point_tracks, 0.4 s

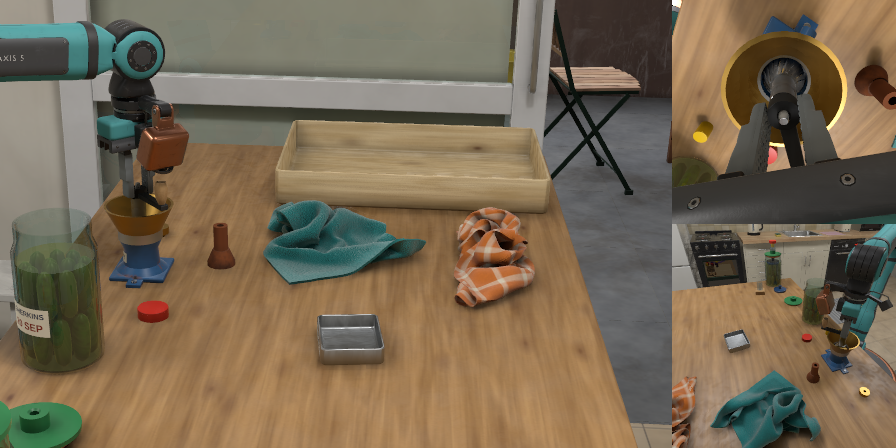R -318 -59 1799, -2 93 37, 77 -23 60, 24. Camera 767, 1 -93 -37
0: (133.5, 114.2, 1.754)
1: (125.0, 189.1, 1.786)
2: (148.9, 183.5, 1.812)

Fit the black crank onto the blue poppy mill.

0: (132.6, 115.1, 1.755)
1: (131.4, 188.4, 1.794)
2: (142.2, 185.8, 1.806)
